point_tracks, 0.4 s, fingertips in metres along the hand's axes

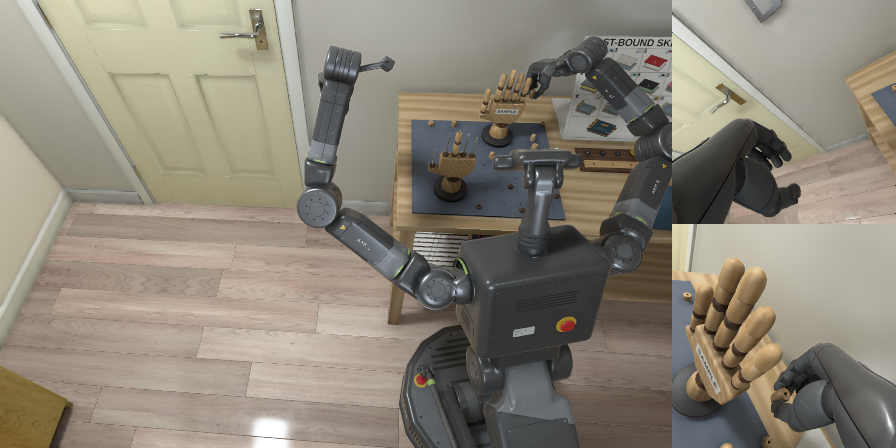R 599 -399 1428, 4 56 83, -43 -74 52, 10, tips 14 35 124, 21 60 127, 5 60 127, -13 69 122, -27 71 109. L 19 -305 1194, 4 56 83, 16 81 -56, 29, tips 15 -25 124, 21 -69 125, 4 -69 125, -12 -70 122, -28 -72 109. Base. Camera 1917, -4 -56 -83
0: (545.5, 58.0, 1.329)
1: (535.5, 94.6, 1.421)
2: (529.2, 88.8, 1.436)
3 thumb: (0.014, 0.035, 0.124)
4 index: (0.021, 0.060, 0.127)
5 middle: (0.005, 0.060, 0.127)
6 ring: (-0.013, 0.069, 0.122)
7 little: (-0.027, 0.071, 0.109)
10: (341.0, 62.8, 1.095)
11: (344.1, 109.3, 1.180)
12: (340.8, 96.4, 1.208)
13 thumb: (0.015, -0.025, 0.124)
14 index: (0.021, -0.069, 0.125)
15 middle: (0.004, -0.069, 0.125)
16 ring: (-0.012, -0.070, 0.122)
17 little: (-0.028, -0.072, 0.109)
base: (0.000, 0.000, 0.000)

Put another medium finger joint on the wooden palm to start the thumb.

0: (549.9, 28.1, 1.243)
1: (537.9, 68.2, 1.337)
2: (533.6, 64.2, 1.347)
3 thumb: (0.014, 0.044, 0.122)
4 index: (0.020, 0.056, 0.126)
5 middle: (0.005, 0.054, 0.126)
7 little: (-0.027, 0.072, 0.109)
10: (340.8, 62.9, 1.095)
11: (344.0, 109.3, 1.180)
12: (340.7, 96.4, 1.208)
